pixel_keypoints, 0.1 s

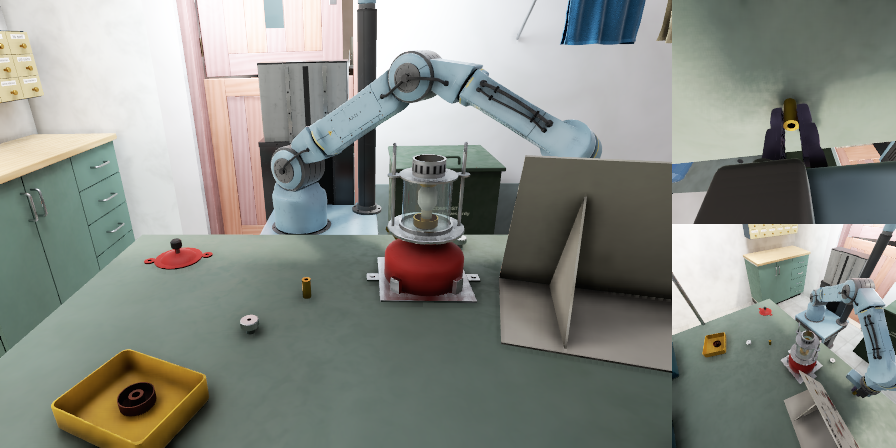R 429 41 853, 4 92 38, -100 1 7, 14. Base. Camera 405, -3 -92 -39

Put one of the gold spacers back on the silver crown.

R726438497721526498710526497 B500500500
